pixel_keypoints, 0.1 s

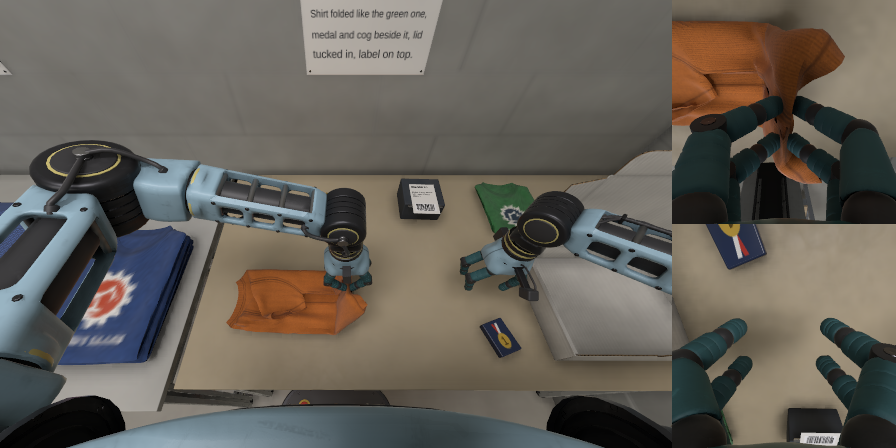R 329 121 582, 0 58 81, -100 0 0, 58, tips 19 -37 131, 19 37 131, -19 37 131, -19 -37 131. L 25 119 566, 7 58 81, 100 -4 -5, 2, tips 18 11 129, 19 -7 128, -19 -9 129, -19 9 128. Base. Head 0 54. Camera 670, 0 -58 -81

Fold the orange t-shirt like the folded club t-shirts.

R675539500665579500627579500t500500500i500500500m500500500r500500500 L500538494508579495501579495t500480489i500527482m500529481r500472482
